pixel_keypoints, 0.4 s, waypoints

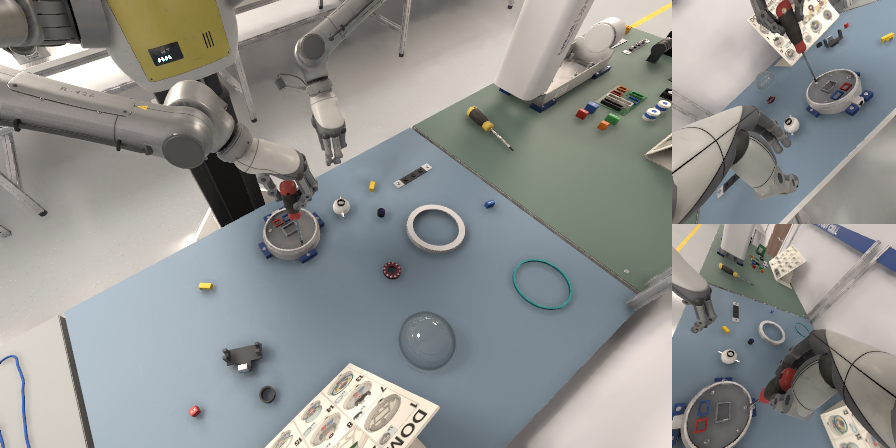R -89 -58 664, 6 59 81, 100 -4 -4, 26, tips 15 28 134, 25 69 135, 7 71 135, -11 65 132. L -22 -187 893, 4 59 81, -40 -73 55, 42, tips 14 -22 134, 26 -80 135, 7 -80 135, -11 -44 71. Base. Camera 705, -4 -59 -81

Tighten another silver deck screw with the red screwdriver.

R442382496445453496461453498t493518495i498489497m500494498 L487335500487383497494403502t500500500i500500500m500500500r500500500 B500500500
